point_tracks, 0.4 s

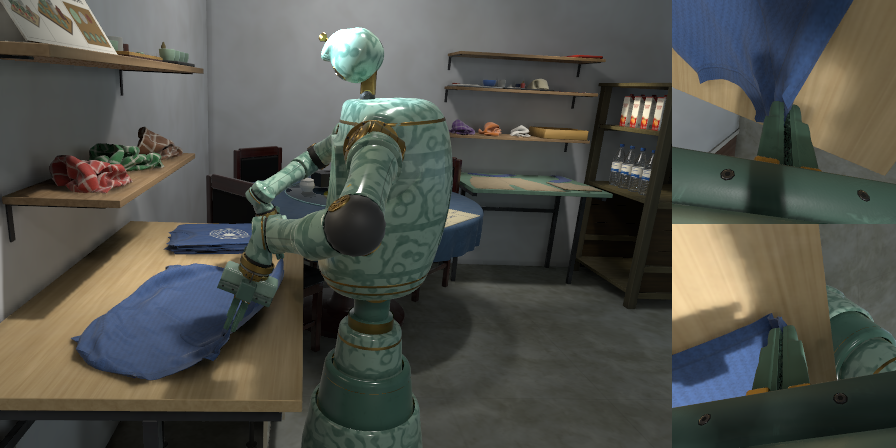R -184 102 1672, 27 93 25, 96 -27 -3, 1. L -216 206 1057, -40 89 22, 91 38 15, 3. Base. Camera 1397, 5 -96 -26
0: (267.7, 220.0, 1.642)
1: (275.8, 255.0, 1.672)
2: (282.0, 253.3, 1.671)
10: (251.9, 272.6, 1.030)
11: (235.8, 324.8, 1.059)
12: (225.2, 320.8, 1.055)
base: (0.000, 0.000, 0.000)

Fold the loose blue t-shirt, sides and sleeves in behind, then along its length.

0: (258.1, 224.7, 1.645)
1: (266.0, 259.5, 1.676)
2: (271.9, 258.0, 1.675)
10: (262.6, 284.2, 1.036)
11: (248.6, 336.4, 1.064)
12: (239.3, 333.5, 1.062)
